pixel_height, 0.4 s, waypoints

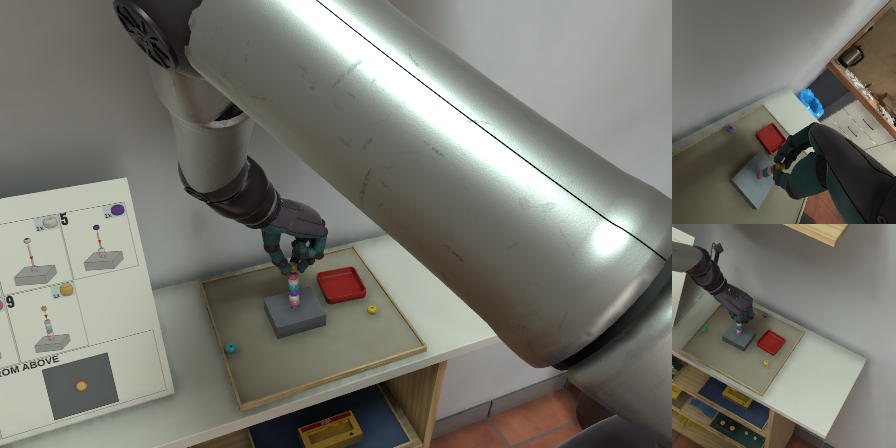R -53 512 624, 0 100 0, 78 0 62, 6, tips 15 36 124, 24 57 125, 6 57 125, -10 40 63, -21 39 57. Camera 630, 1 57 82, 100 -2 0

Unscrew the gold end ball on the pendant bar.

R291264119500405500494t501508498i499496499m500495498r500500496l501500497
